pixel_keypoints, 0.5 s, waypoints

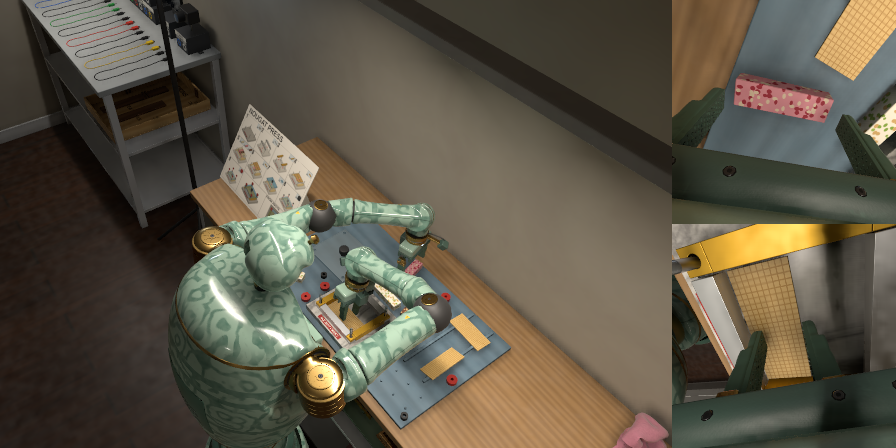R 38 259 1772, -14 76 64, 79 -30 53, 36. L 234 126 1891, -3 70 71, -62 55 -56, 110. Base. Camera 2354, 2 -70 -71

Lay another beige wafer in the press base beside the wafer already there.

R520586499507634500519625498 L578520500 B500500500
